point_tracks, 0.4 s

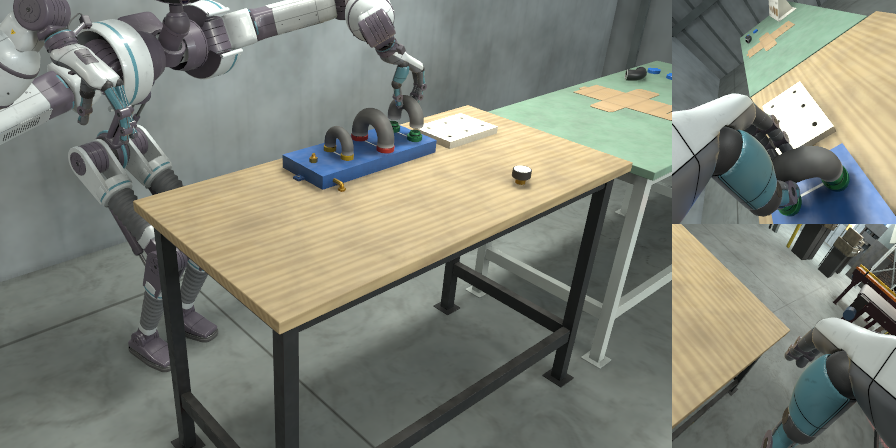R -486 -210 1422, -2 88 48, 84 28 -47, 119, tips 21 -14 152, 30 130 154, 6 130 155. L 210 -371 2020, -3 88 48, -77 29 -57, 35, tips 22 -31 153, 34 -87 155, 9 -87 154. Base. Camera 1640, 2 -88 -48
0: (96.5, 67.5, 1.365)
1: (82.8, 116.9, 1.455)
2: (127.7, 130.7, 1.390)
3: (0.021, -0.014, 0.152)
4: (0.030, 0.130, 0.154)
5: (0.006, 0.130, 0.155)
10: (408.2, 59.3, 1.963)
11: (398.5, 100.8, 2.005)
12: (411.6, 97.4, 2.036)
13: (0.022, -0.031, 0.153)
14: (0.034, -0.087, 0.155)
15: (0.009, -0.087, 0.154)
base: (0.000, 0.000, 0.000)

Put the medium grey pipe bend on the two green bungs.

0: (96.2, 67.3, 1.365)
1: (82.5, 116.8, 1.455)
2: (127.4, 130.6, 1.390)
10: (408.4, 60.1, 1.963)
11: (400.0, 101.0, 2.010)
12: (409.6, 98.6, 2.033)
13: (0.025, -0.065, 0.141)
14: (0.032, -0.069, 0.150)
15: (0.008, -0.070, 0.148)
